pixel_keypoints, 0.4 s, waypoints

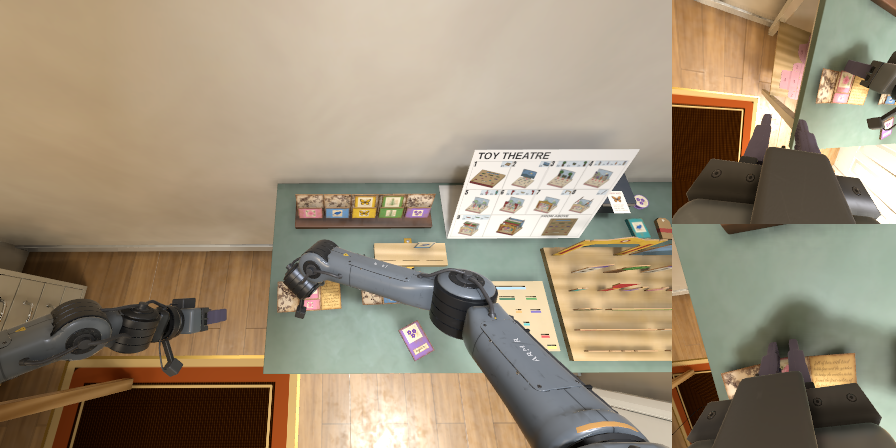R -80 152 878, -2 11 99, 100 -5 2, 16. L -300 225 721, 31 18 93, 95 -11 -29, 36. Base. Head 0 69. Camera 890, 0 -36 -93

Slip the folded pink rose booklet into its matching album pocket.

R469589491 L338644500 B500500500
